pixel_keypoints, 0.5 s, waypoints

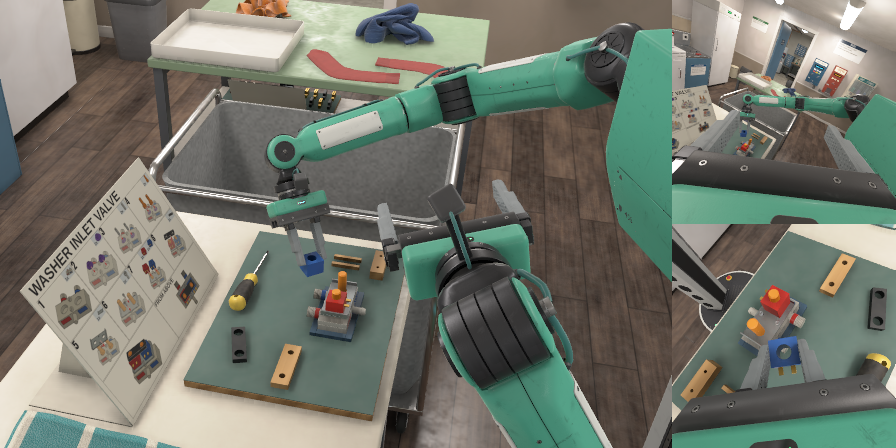R -48 64 1502, 26 96 0, -88 24 -41, 35. L 110 -19 794, -8 -51 86, 98 -20 -2, 110. Base. Camera 1028, 4 -82 -57

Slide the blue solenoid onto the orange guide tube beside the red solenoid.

R450469452489521495488544482 L633569500667452500544489500 B500500500
